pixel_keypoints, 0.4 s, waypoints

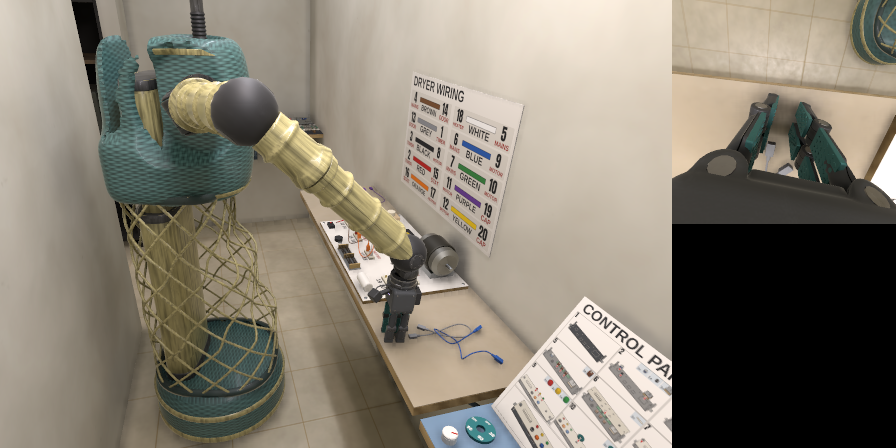R 146 273 1077, -9 89 44, -9 -45 89, 26. Base. Camera 1589, 3 -89 -45

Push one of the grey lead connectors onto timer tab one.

R574585489572653491567635491 B500500500
